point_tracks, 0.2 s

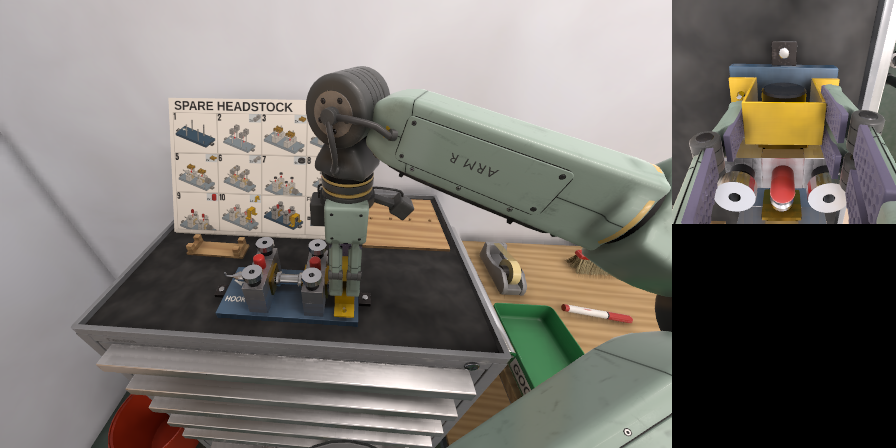R 15 74 414, 0 79 61, -6 61 -79, 53. Base. Camera 1348, 0 -80 -61
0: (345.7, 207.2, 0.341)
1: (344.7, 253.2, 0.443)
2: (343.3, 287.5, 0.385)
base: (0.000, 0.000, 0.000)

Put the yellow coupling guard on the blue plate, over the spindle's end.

0: (345.6, 211.2, 0.345)
1: (344.5, 257.9, 0.443)
2: (343.3, 287.6, 0.393)
